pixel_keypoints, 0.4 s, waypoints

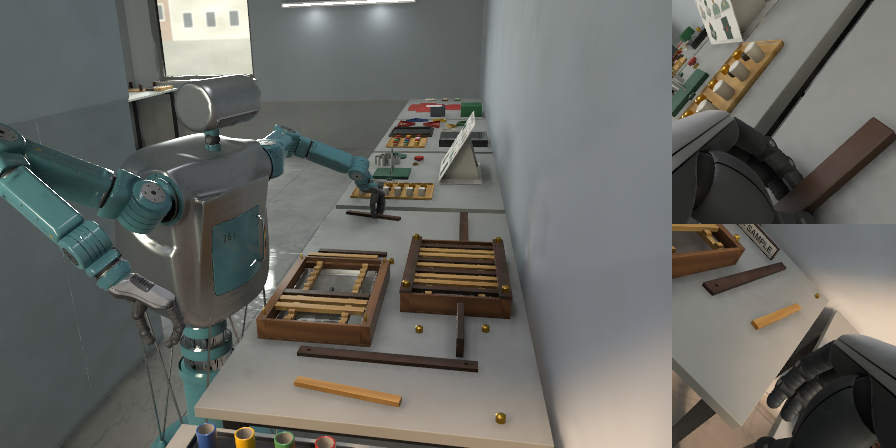R -332 216 1089, 4 95 32, 99 0 -13, 25, tips 15 27 124, 24 67 125, 6 67 125. L 153 -39 2156, 4 94 33, -49 31 -82, 19, tips 15 -28 124, 24 -62 126, 7 -62 125. Base. Camera 686, -4 -94 -33

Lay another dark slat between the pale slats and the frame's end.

R316583500t500500500m500500500 L539436500538483503541481497t501483496i499505498m499508498 B500500500
